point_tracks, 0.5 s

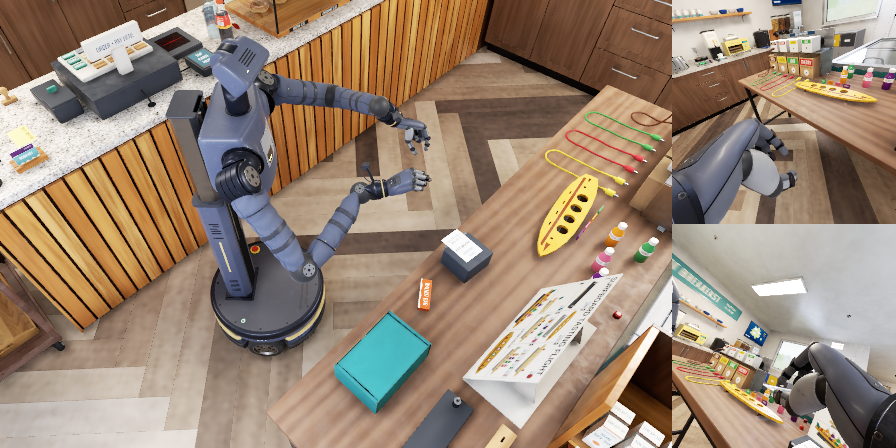R 299 -141 1570, 88 12 46, 45 -48 -75, 1, tips 15 34 124, 16 56 125, 7 44 71, -10 42 62, -21 40 56. L 303 -268 1698, 29 85 44, -91 38 -13, 14, tips 15 -26 124, 15 -67 126, 7 -44 74, -10 -40 66, -21 -39 60. Base. Camera 1349, -2 -62 -78
0: (395.3, 174.4, 1.516)
1: (423.2, 182.1, 1.578)
2: (426.9, 178.7, 1.563)
3: (0.015, 0.034, 0.124)
4: (0.016, 0.056, 0.125)
5: (0.007, 0.044, 0.071)
6: (-0.010, 0.042, 0.062)
7: (-0.021, 0.040, 0.056)
10: (412.0, 116.5, 1.646)
11: (415.2, 150.0, 1.696)
12: (423.7, 146.6, 1.700)
13: (0.015, -0.026, 0.124)
14: (0.015, -0.067, 0.126)
15: (0.007, -0.044, 0.074)
16: (-0.010, -0.040, 0.066)
17: (-0.021, -0.039, 0.060)
base: (0.000, 0.000, 0.000)

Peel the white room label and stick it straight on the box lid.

0: (399.6, 172.5, 1.537)
1: (427.0, 192.2, 1.577)
2: (432.9, 187.9, 1.547)
3: (0.015, 0.026, 0.124)
4: (0.015, 0.068, 0.126)
5: (0.007, 0.044, 0.075)
6: (-0.010, 0.042, 0.064)
7: (-0.022, 0.039, 0.059)
10: (412.0, 116.5, 1.646)
11: (415.2, 150.0, 1.696)
12: (423.8, 146.6, 1.700)
15: (0.006, -0.044, 0.074)
